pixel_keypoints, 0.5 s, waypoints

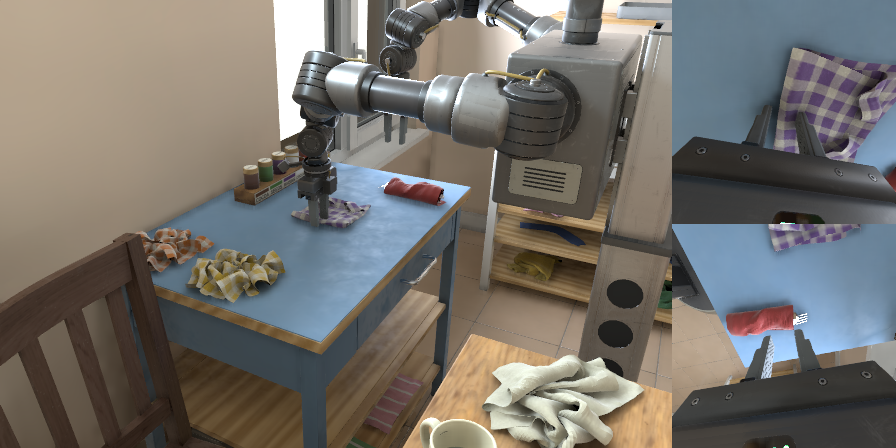R 158 -229 1565, 1 90 43, -87 -21 45, 30. L -41 -16 1459, 4 88 47, 50 -42 76, 34. Base. Camera 1385, -1 -90 -43

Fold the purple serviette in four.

R559305501566373500549369500 L480425502489483504476499500 B500500500
